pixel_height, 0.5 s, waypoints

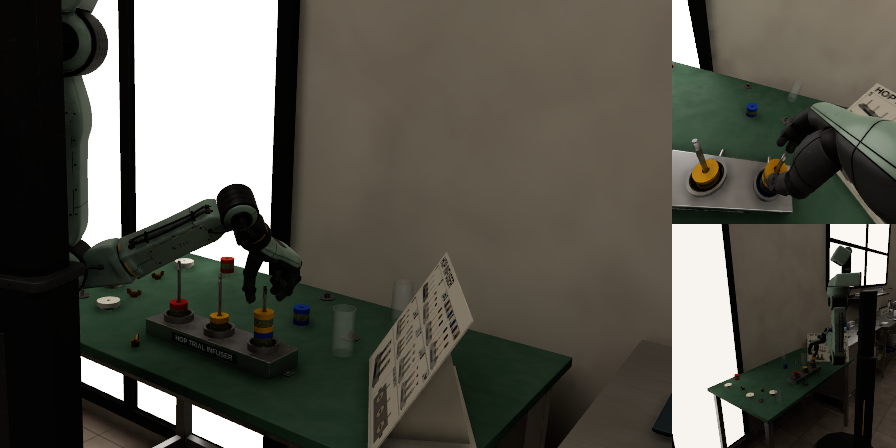R -123 494 1453, -18 96 23, 79 0 62, 46, tips 20 22 149, 31 88 150, 8 87 150, -13 51 70. Base. Camera 660, 1 23 97, 100 -5 0

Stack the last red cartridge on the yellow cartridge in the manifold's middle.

R250256192503516502527t500487500i500515500m500515500r500498509 B500500500
